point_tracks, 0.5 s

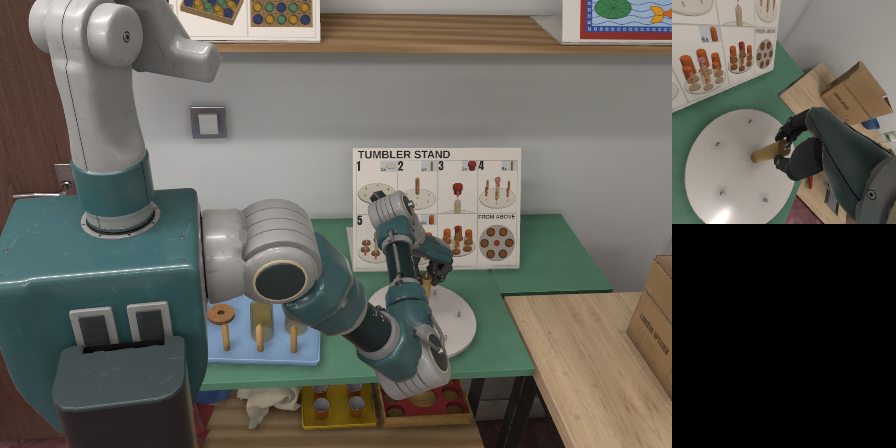R 192 118 1336, -3 84 54, 94 -16 31, 17, tips 13 31 124, 25 63 125, 6 63 125, -10 43 56, -22 42 51. Base. Camera 1867, 4 -83 -56
0: (431.4, 231.6, 1.270)
1: (417.1, 280.0, 1.330)
2: (432.5, 276.7, 1.341)
3: (0.013, 0.031, 0.124)
4: (0.025, 0.063, 0.125)
5: (0.006, 0.063, 0.125)
6: (-0.010, 0.043, 0.056)
7: (-0.022, 0.042, 0.051)
base: (0.000, 0.000, 0.000)

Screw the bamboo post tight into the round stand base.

0: (431.0, 231.0, 1.270)
1: (419.4, 278.2, 1.334)
2: (429.5, 277.5, 1.337)
3: (0.025, 0.056, 0.114)
4: (0.021, 0.049, 0.120)
5: (0.005, 0.051, 0.119)
6: (-0.010, 0.042, 0.056)
